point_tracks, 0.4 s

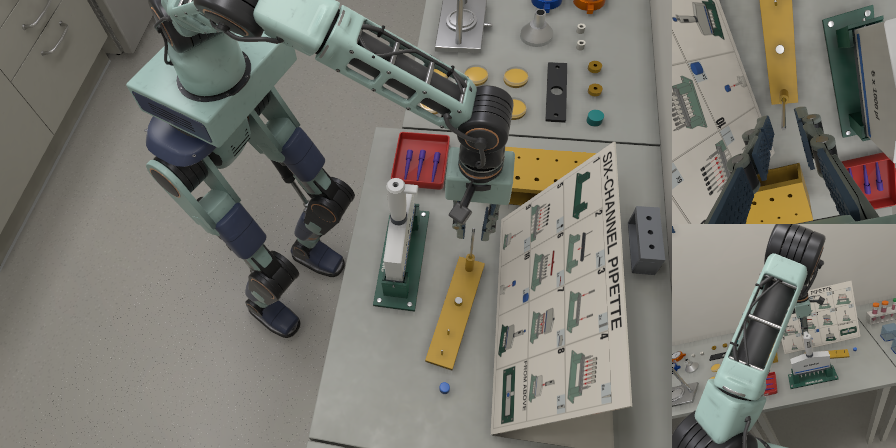R 235 6 1045, 14 51 85, -97 -10 22, 28. Base. Camera 1079, -13 -52 -85
0: (477.1, 187.2, 0.943)
1: (487.3, 228.3, 1.039)
2: (458.5, 225.4, 1.050)
base: (0.000, 0.000, 0.000)

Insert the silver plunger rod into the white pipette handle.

0: (476.9, 186.8, 0.943)
1: (478.9, 227.4, 1.042)
2: (466.9, 226.2, 1.046)
